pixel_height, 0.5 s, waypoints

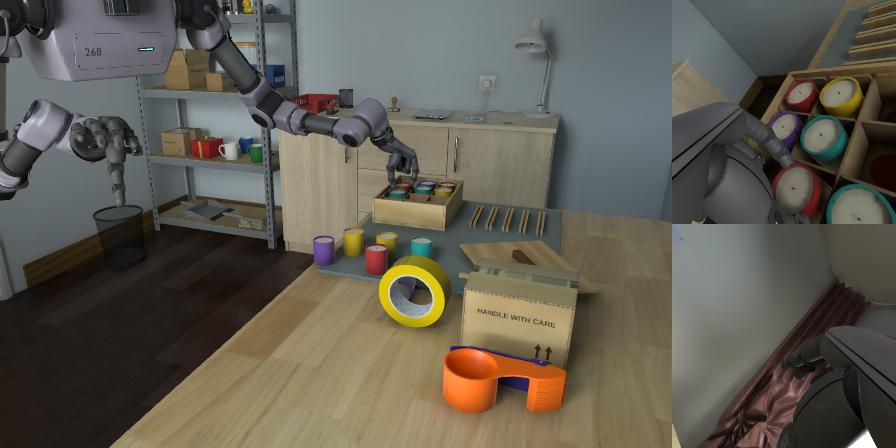R -321 200 781, 42 53 -74, 36 -84 -40, 96, tips 15 -12 123, 26 105 124, 5 106 125, -16 106 122, -40 102 103. L 179 419 1464, -1 100 -1, -86 -1 -51, 25, tips 14 -19 124, 23 -73 125, 5 -45 63, -12 -43 56, -28 -41 50. Base. Camera 496, -1 35 94, 100 2 0

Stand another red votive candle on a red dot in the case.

R122171296 L401183073500500500485t502490499i500509498m500500500r500500500l500500500
